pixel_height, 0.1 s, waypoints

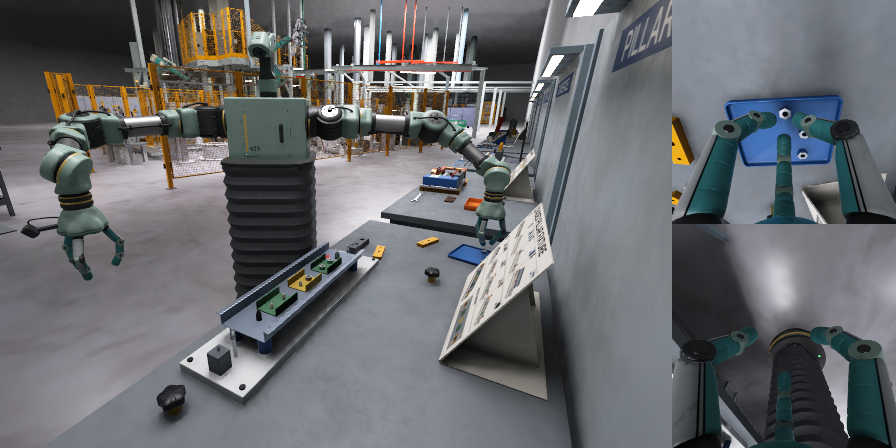R -581 356 704, 0 100 0, -30 0 95, 69, tips 0 -42 147, 37 21 147, -37 21 146. L 542 437 1082, 0 100 0, 96 0 -28, 22, tips 0 19 146, 16 -9 147, -17 -9 147. Base. Camera 492, 0 33 94, 100 -1 0

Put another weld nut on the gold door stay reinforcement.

R093265136500500500499t500500500i500500500m500500500 L484239055500500500501t500500500i499500500m500500500 B500500500
